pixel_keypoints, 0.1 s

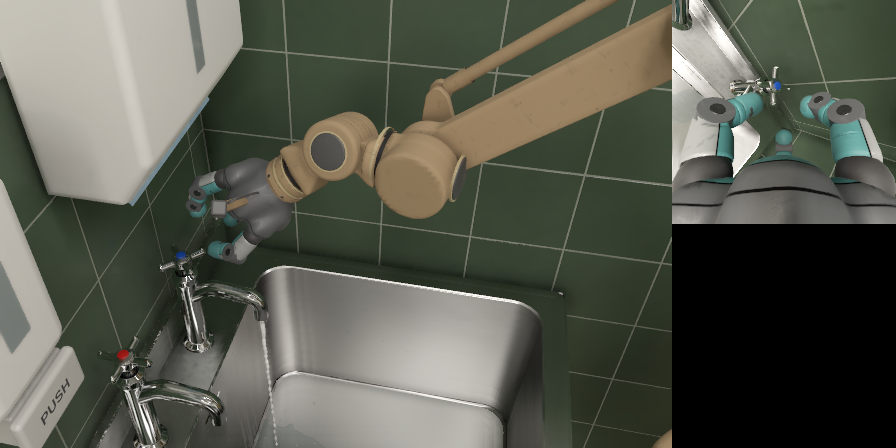R -157 -2 898, -75 41 52, -17 -88 44, 48, tips 0 -35 120, 26 15 118, -32 19 120. Camera 1736, -1 -76 -65

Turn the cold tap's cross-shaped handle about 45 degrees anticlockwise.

R474425480411534475403441488t500488500i515509502m489506500
